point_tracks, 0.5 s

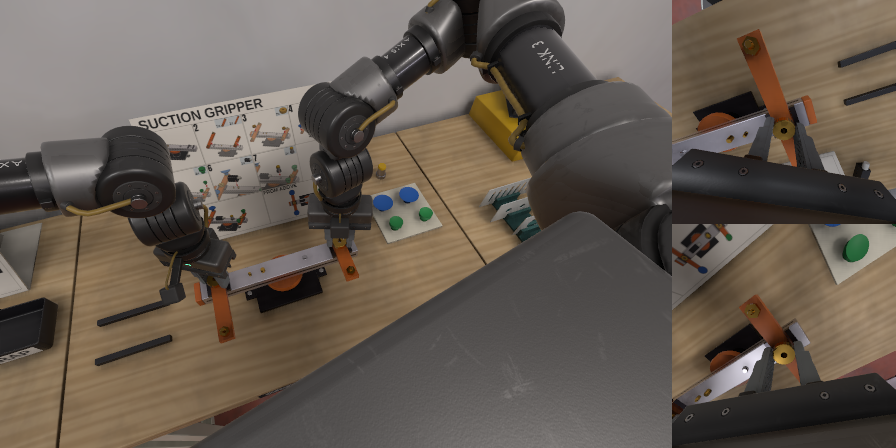R 7 33 654, 0 56 83, 100 2 -1, 28. L -229 103 607, 0 56 83, -98 -18 12, 28. Base. Head -30 56. Camera 1536, 0 -56 -83
0: (339.2, 202.8, 0.555)
1: (326.5, 238.9, 0.654)
2: (350.4, 239.4, 0.654)
10: (189.6, 245.8, 0.507)
11: (201.4, 275.2, 0.610)
12: (225.4, 280.5, 0.604)
base: (0.000, 0.000, 0.000)
head: (-0.527, 0.977)

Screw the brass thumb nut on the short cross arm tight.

0: (339.3, 202.8, 0.555)
1: (334.3, 236.7, 0.657)
2: (342.7, 241.6, 0.651)
10: (189.7, 245.7, 0.507)
11: (210.4, 274.3, 0.611)
12: (216.3, 281.3, 0.603)
head: (-0.525, 0.976)
